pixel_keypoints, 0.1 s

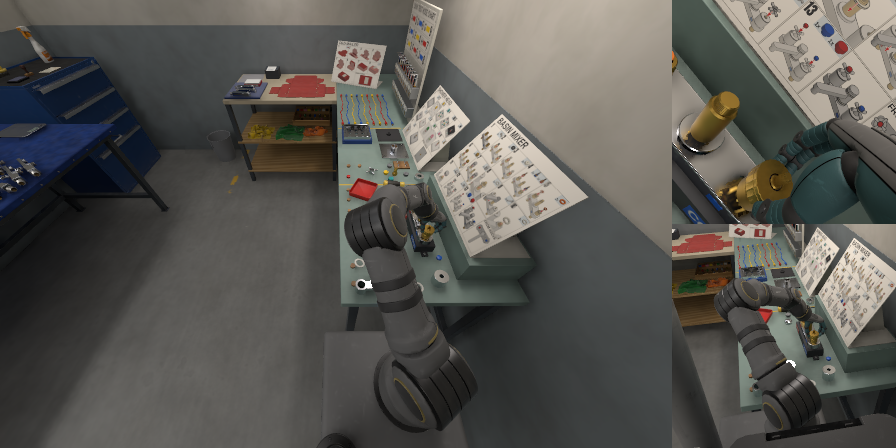R 331 21 796, -1 64 77, 99 -9 9, 31, tips 14 17 105, 20 61 105, 6 60 105. Base. Head 0 50. Camera 1516, 0 -64 -77

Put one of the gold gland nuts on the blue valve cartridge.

R602472504586506506595507499t504524494i498487497m500490497 B500500500
